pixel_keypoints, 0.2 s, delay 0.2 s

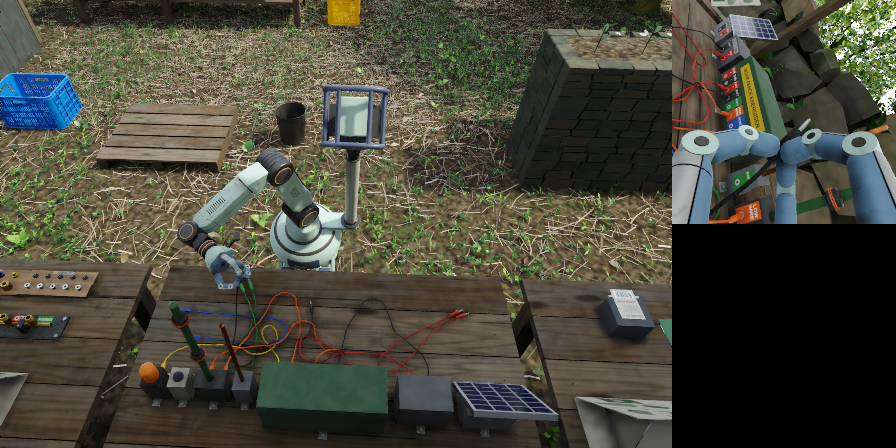R -280 170 1326, 73 53 -42, -57 13 -81, 6, tips 0 -13 132, 6 3 127, -11 8 133. Base. Camera 1359, 0 -67 -74

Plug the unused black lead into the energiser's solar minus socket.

R379544476405577472401579477t500506495i501500502m507492493 B500500500
